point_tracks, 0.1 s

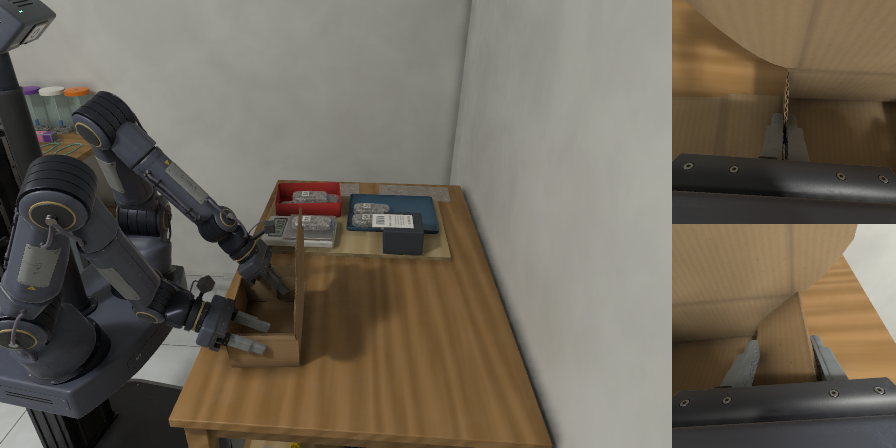R -153 233 992, 91 37 19, 0 46 -89, 56. L -127 155 1171, 63 69 36, -4 49 -87, 2. Base. Camera 741, 0 -88 -48
0: (204.3, 316.9, 0.970)
1: (262.9, 324.2, 1.026)
2: (257.8, 348.9, 0.959)
10: (248.4, 253.8, 1.128)
11: (282.1, 289.6, 1.161)
12: (283.3, 284.0, 1.180)
base: (0.000, 0.000, 0.000)

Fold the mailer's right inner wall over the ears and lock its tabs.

0: (207.3, 315.5, 0.972)
1: (266.3, 322.1, 1.029)
2: (260.0, 349.1, 0.954)
10: (247.8, 254.4, 1.126)
11: (281.1, 290.8, 1.157)
12: (282.6, 285.0, 1.178)
